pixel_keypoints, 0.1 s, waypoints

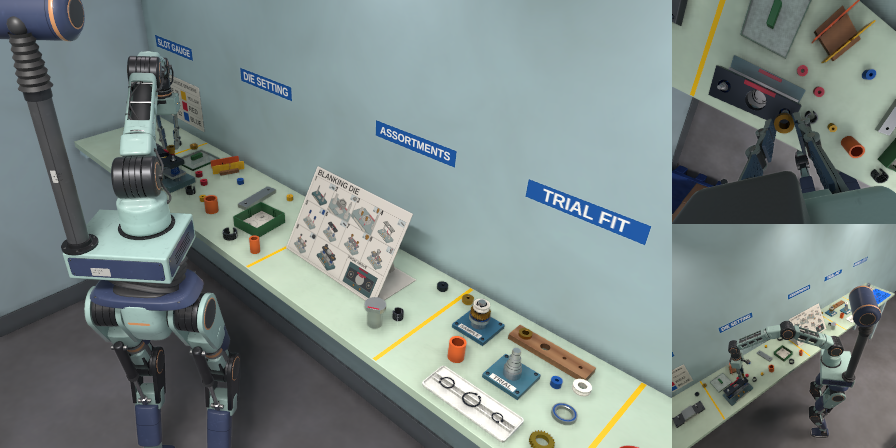R -608 -298 2187, 0 84 54, 100 1 -2, 32. Base. Camera 1089, 0 -85 -53

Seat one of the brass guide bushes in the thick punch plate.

R331339504333385504339385504 B500500500
